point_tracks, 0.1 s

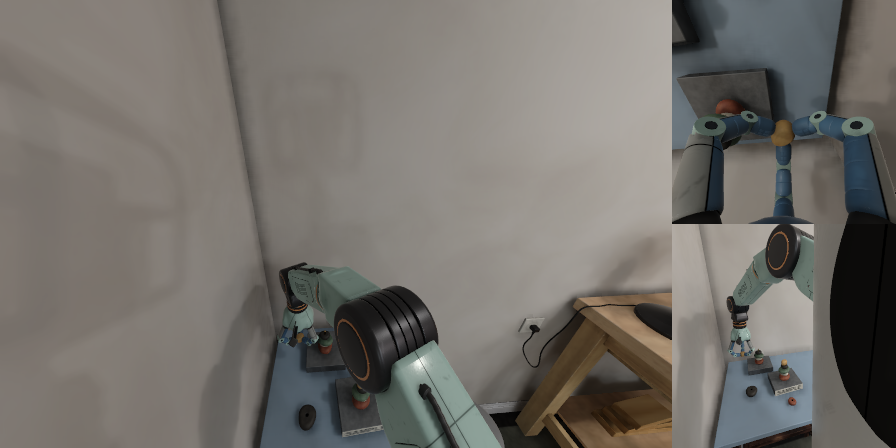R -116 366 715, -4 88 48, -87 -27 42, 21, tips 0 -19 132, 16 9 132, -16 8 132. Base. Camera 1535, 0 -90 -44
0: (297.1, 311.7, 0.657)
1: (303.8, 340.7, 0.706)
2: (293.5, 334.5, 0.723)
3: (0.000, -0.019, 0.132)
4: (0.016, 0.009, 0.132)
5: (-0.016, 0.008, 0.132)
base: (0.000, 0.000, 0.000)

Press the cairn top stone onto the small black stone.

0: (309.2, 300.5, 0.649)
1: (313.1, 329.6, 0.701)
2: (305.9, 326.3, 0.710)
3: (0.000, -0.015, 0.130)
4: (0.010, 0.006, 0.128)
5: (-0.009, 0.006, 0.128)
